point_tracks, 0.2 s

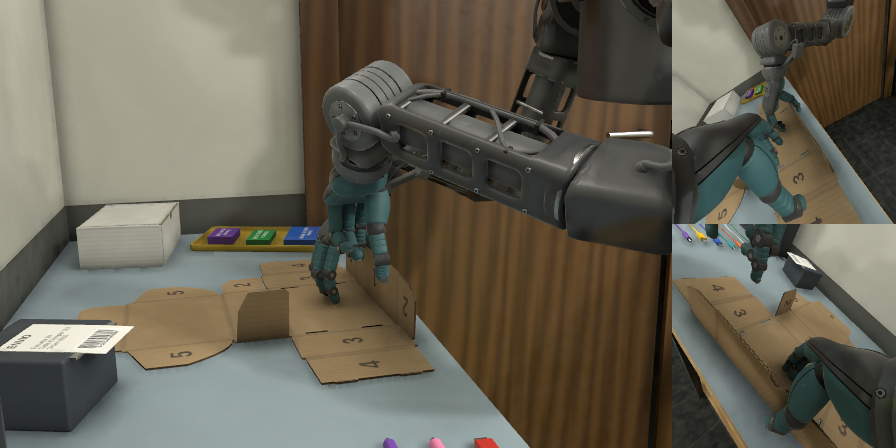R 32 91 1103, 16 95 26, -84 27 -46, 64, tips 15 8 124, 21 91 124, 4 82 125, -12 80 122. L 39 46 896, 8 97 23, 24 20 -95, 62, tips 18 -1 122, 17 -98 124, 4 -57 111, -11 -41 94. Base. Camera 349, -2 -98 -21
0: (343.6, 207.3, 1.071)
1: (379.4, 275.8, 1.122)
2: (332.6, 293.4, 1.083)
3: (0.015, 0.008, 0.124)
4: (0.021, 0.091, 0.124)
5: (0.004, 0.082, 0.125)
6: (-0.012, 0.080, 0.122)
10: (360.2, 162.9, 0.869)
11: (377.6, 269.9, 0.857)
12: (358.4, 253.1, 0.935)
13: (0.018, -0.001, 0.122)
14: (0.017, -0.098, 0.124)
15: (0.004, -0.057, 0.111)
16: (-0.011, -0.041, 0.094)
base: (0.000, 0.000, 0.000)

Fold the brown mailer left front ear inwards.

0: (345.1, 215.4, 1.074)
1: (382.4, 281.5, 1.126)
2: (338.0, 300.7, 1.090)
3: (0.015, 0.009, 0.125)
4: (0.021, 0.086, 0.125)
10: (361.2, 163.2, 0.869)
11: (383.1, 274.2, 0.841)
12: (355.7, 250.2, 0.951)
13: (0.016, 0.011, 0.123)
14: (0.021, -0.106, 0.125)
15: (0.004, -0.102, 0.126)
16: (-0.012, -0.100, 0.123)
